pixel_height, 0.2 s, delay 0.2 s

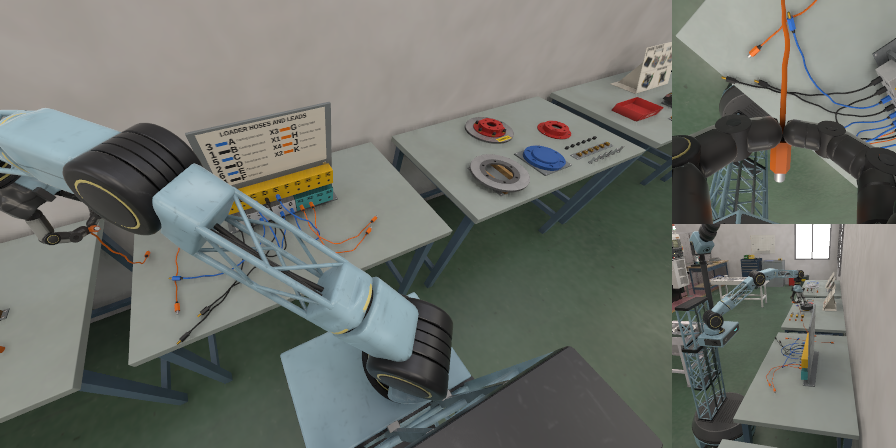R -636 528 405, 23 97 2, 29 -9 95, 0, tips 0 -14 158, 30 114 165, 0 10 160, -30 115 165. Base. Camera 915, 0 78 62, 100 0 0

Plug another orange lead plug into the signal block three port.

R074201486498469499499t500507496i500498502m500488493r500498501 B500500500
